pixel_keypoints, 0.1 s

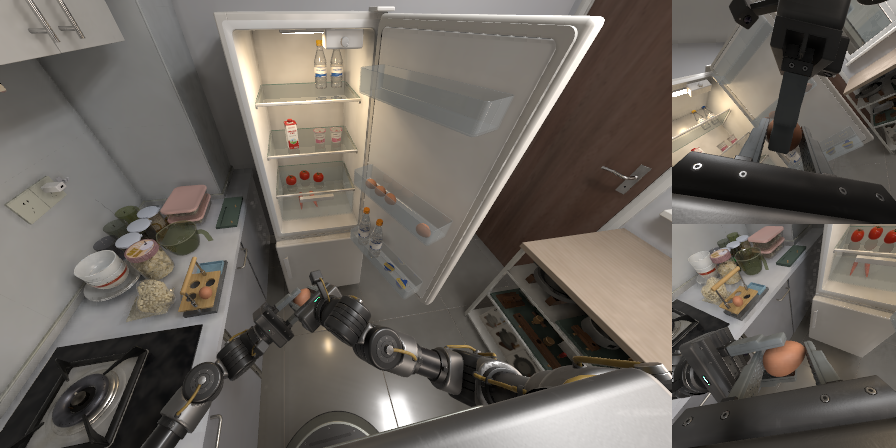R -93 204 622, -56 6 83, 68 -54 50, 55. L -96 209 624, 73 -61 30, 53 79 30, 41. Base. Camera 976, 0 -72 -69

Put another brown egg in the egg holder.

R488621515456619517475593510 L430654512470616509459597514 B540500501
